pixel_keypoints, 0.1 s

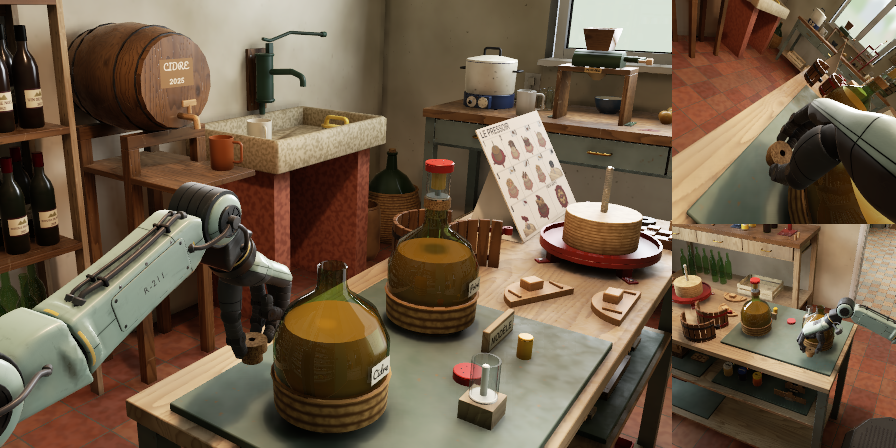R -125 169 996, -1 95 32, 43 -28 86, 38, tips 20 28 149, 30 85 150, 8 85 150, -14 50 70. Base. Camera 559, 1 -95 -31

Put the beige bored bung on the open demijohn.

R413534493406657500422640487t500514497i499493499m500493498r500501498 B500500500
